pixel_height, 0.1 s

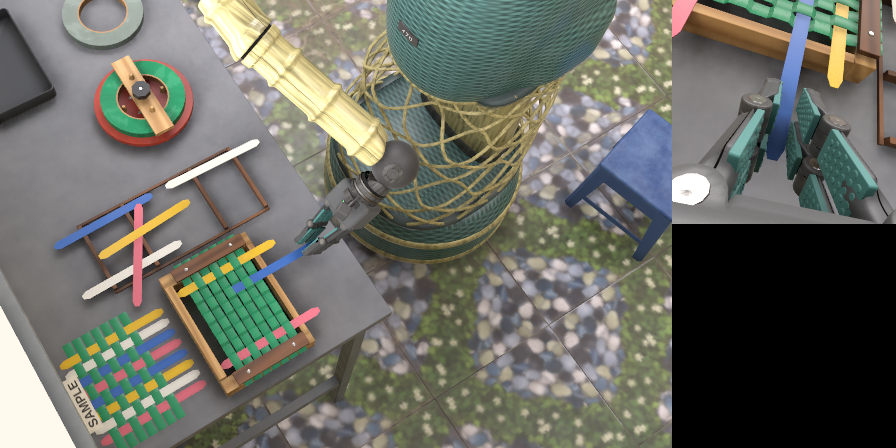R 65 1628 653, -61 69 -38, -54 0 84, 16. Base. Camera 1684, 6 92 39, 100 -7 0

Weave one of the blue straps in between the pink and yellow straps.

R296249056500500500497 B500500500
